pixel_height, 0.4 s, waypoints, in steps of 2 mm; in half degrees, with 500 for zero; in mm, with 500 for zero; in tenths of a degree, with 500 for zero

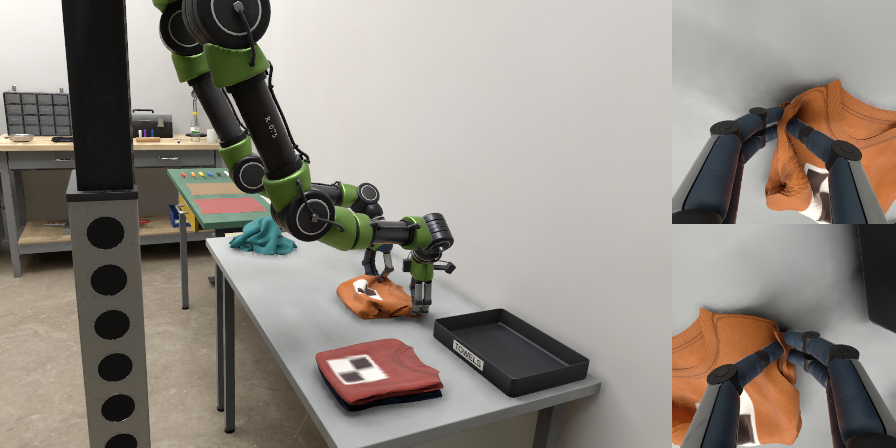R 233 544 1198, 0 100 3, 11 2 -99, 0, tips 0 -9 143, 12 9 145, -12 9 145. L 148 544 1400, 2 100 -2, 66 -3 -75, 1, tips 0 9 143, 12 -8 145, -12 -8 146. Base. Camera 1372, 1 27 96, 100 -5 0

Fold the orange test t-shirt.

R409295432510496498499t500505498i500496498m500496499 L370265432496503491499t500495498i500504498m500506498 B500500500
